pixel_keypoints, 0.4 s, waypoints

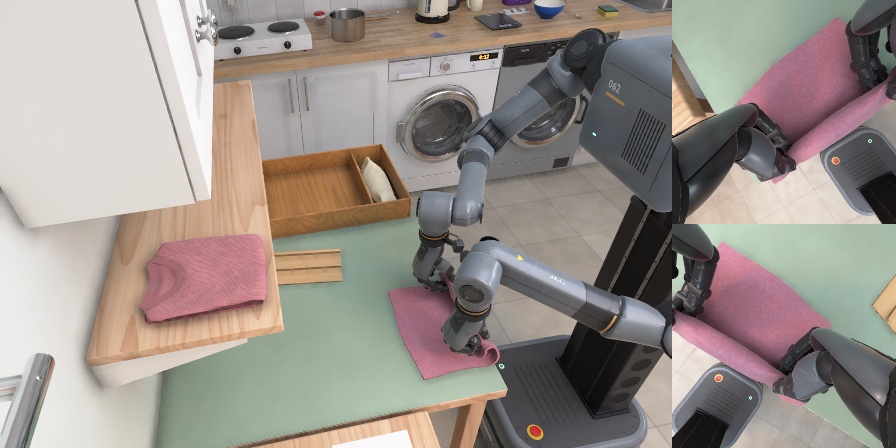R 265 141 1119, 67 52 53, -73 60 33, 6, tips 16 34 125, 24 56 125, 6 56 125, -14 42 56. L 298 242 994, 66 46 59, 72 -61 -32, 6, tips 16 -31 124, 24 -53 125, 6 -53 124, -14 -43 56. Base. Camera 1699, -5 -77 -64

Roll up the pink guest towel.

R570564510609586502603593502t502517494i499492497m500493496r500500501 L597654512638668503632677503t502483495i499510496m500505498r500500501 B500500500
